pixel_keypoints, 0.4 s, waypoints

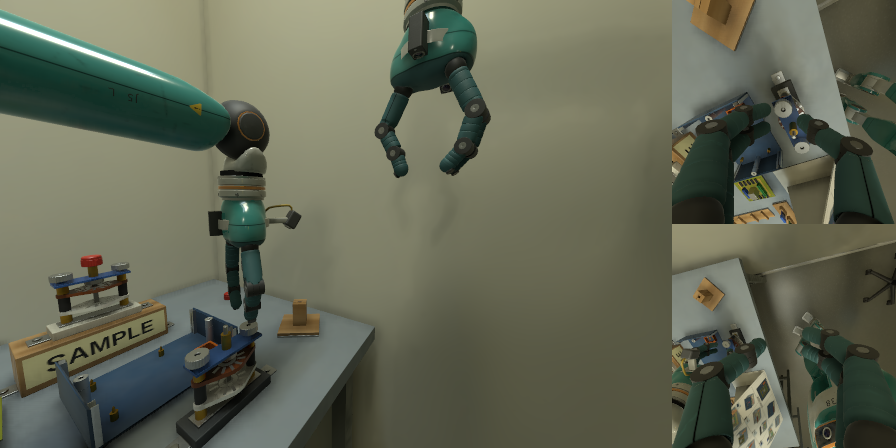R 104 -73 263, -1 99 10, 77 7 -63, 39, tips 0 -29 146, 12 28 146, -12 28 147. L -126 113 320, -1 99 12, 54 11 -84, 28, tips 0 23 145, 12 -22 147, -12 -23 146. Base. Camera 277, 0 -99 -11

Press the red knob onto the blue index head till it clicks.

R592243500t500500500i500500500m500499500 L407473494415610487407589499i500500500m500500500
